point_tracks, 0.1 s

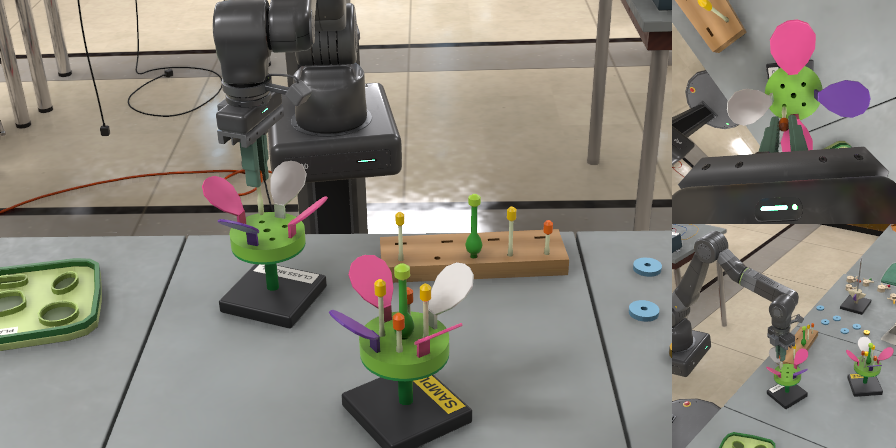R -116 -72 1493, 6 86 51, -43 48 -77, 13. Camera 878, -6 -87 -50
0: (247.9, 98.5, 1.432)
1: (261.5, 169.1, 1.505)
2: (250.6, 179.0, 1.480)

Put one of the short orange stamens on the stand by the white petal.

0: (248.0, 102.1, 1.435)
1: (261.2, 172.8, 1.507)
2: (251.2, 181.9, 1.484)
